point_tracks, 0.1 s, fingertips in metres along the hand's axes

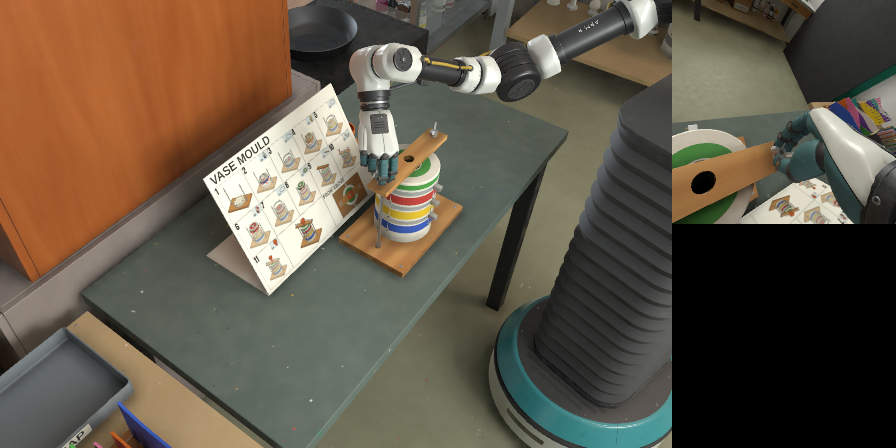R 99 -103 1356, -1 70 71, 13 71 -69, 8, tips 14 34 124, 24 57 125, 5 58 124, -10 43 56, -22 42 51. Base. Camera 1148, 0 -69 -72
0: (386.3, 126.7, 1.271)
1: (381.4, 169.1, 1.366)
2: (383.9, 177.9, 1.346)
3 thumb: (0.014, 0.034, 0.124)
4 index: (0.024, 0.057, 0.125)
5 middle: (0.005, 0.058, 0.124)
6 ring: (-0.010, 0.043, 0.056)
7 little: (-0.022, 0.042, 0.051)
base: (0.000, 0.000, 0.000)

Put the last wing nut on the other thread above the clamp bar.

0: (385.7, 127.3, 1.272)
1: (381.3, 170.8, 1.364)
2: (383.0, 177.2, 1.350)
3 thumb: (0.017, 0.052, 0.118)
4 index: (0.022, 0.047, 0.121)
5 middle: (0.005, 0.050, 0.121)
6 ring: (-0.010, 0.044, 0.056)
7 little: (-0.021, 0.041, 0.051)
